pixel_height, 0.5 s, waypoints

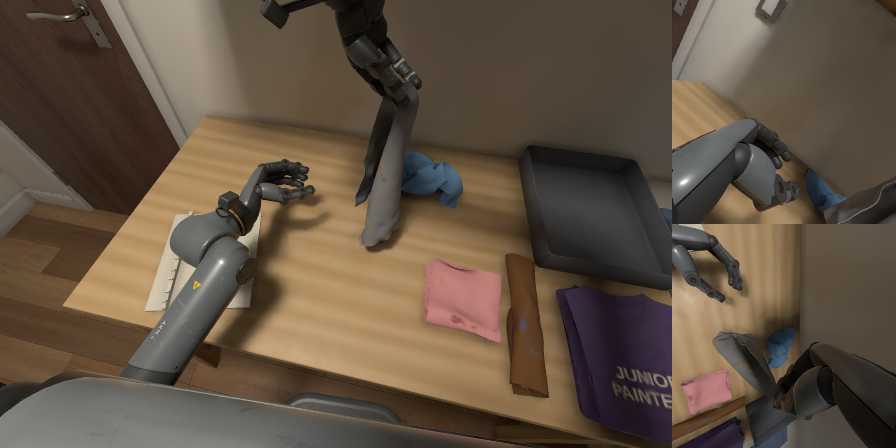R 88 253 400, 65 58 -49, 1 64 77, 0, tips 16 40 124, 24 51 125, 6 50 126, -13 48 121. L -63 445 412, 91 26 32, 33 -1 -94, 28, tips 17 -24 124, 26 -69 125, 6 -69 125, -15 -69 121. Base. Head 8 55. Camera 580, 0 82 57, 100 0 0

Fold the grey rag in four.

R397094327500506500500t502515495i499491497m500493496r500500500 L304182135500499500499t500500500i500500500m500500500r500500500
